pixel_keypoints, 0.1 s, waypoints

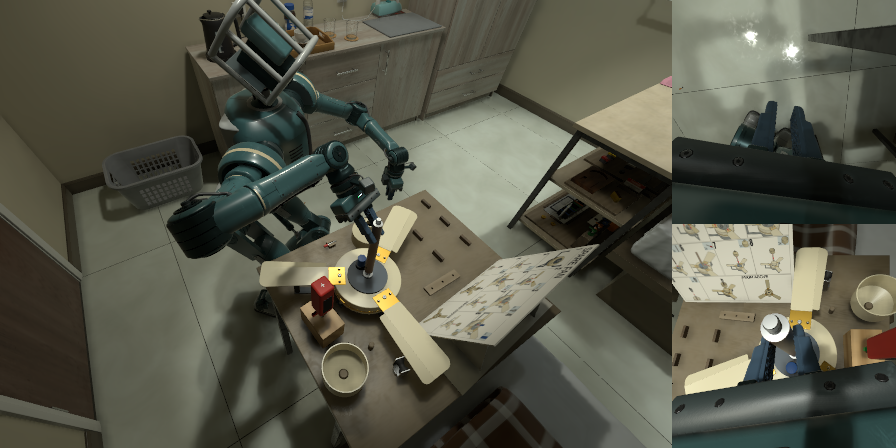R 92 25 729, 50 81 30, -64 58 -51, 22. L 229 -124 1325, -4 63 77, 19 76 -62, 18. Base. Camera 1607, 4 -64 -77

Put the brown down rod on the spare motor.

R512455511540514503534522518 L557424501553460501550451501 B500500500
